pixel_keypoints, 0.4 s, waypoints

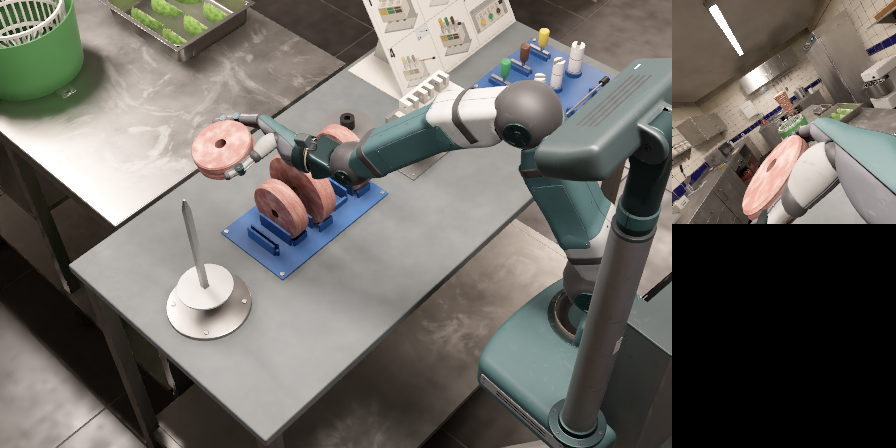R -197 -135 1697, -95 30 5, -22 -77 60, 96, tips 14 -15 121, 21 107 123, 4 105 125. Base. Camera 1535, -4 -66 -75

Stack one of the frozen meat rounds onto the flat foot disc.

R412410487354473470338408470t502521504i499483505m501486501 B500500500
